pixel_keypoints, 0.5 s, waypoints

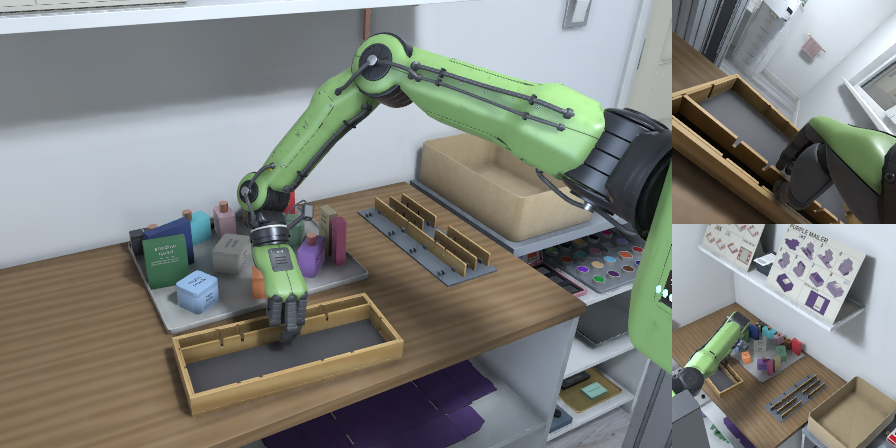R -82 170 1000, -11 92 39, 42 40 -82, 15, tips 13 32 123, 20 61 126, 5 62 124, -10 40 66. Base. Camera 662, 2 -88 -48

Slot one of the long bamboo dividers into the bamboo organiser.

R455556501444643503453663499t500496502i500499500m500498500r500500499 B500500500
